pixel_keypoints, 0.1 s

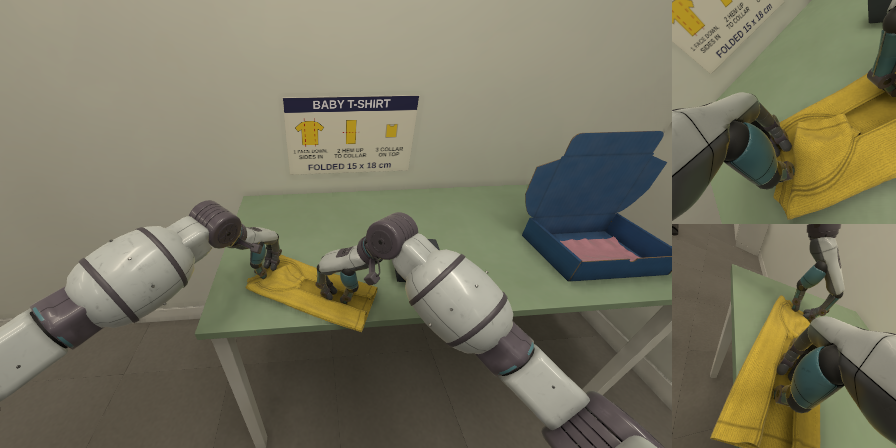R 3 184 752, 0 82 57, -88 -27 39, 17, tips 21 39 153, 30 77 154, 6 77 154. L -197 127 832, -1 82 57, -38 52 -76, 18, tips 21 -39 153, 30 -76 154, 6 -77 155. Base. Head -5 35. Camera 1382, 0 -82 -57

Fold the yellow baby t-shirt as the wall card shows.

R500557492508615489493604497t501499500i500499501m500499501 L429512513430569509439555515t500500500i500498501m500500500 B500500500
